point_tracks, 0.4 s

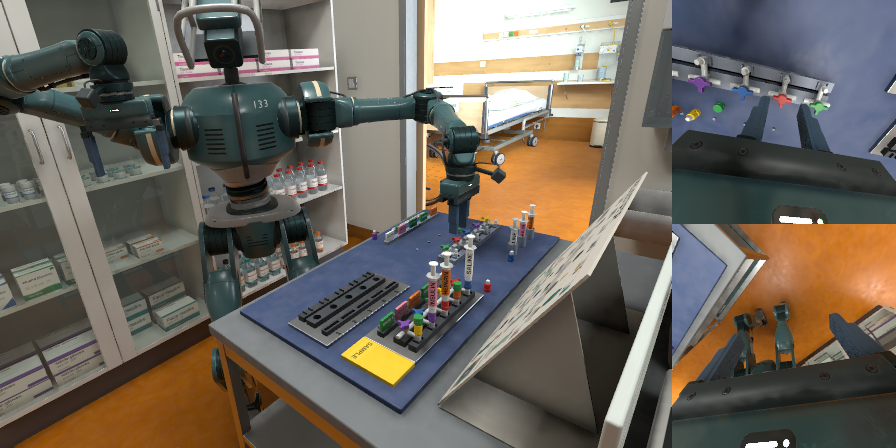R -393 -113 768, 7 93 37, -97 15 -19, 110. L 300 4 970, 7 93 36, -69 31 -66, 37. Base. Camera 465, -7 -93 -37
0: (115.3, 100.6, 0.724)
1: (167.6, 161.0, 0.781)
2: (96.0, 169.1, 0.756)
10: (459.5, 177.2, 0.927)
11: (451.8, 228.5, 0.952)
12: (463.0, 221.2, 0.989)
base: (0.000, 0.000, 0.000)

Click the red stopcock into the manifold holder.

10: (458.7, 188.5, 0.939)
11: (451.0, 238.8, 0.964)
12: (462.1, 231.3, 1.001)
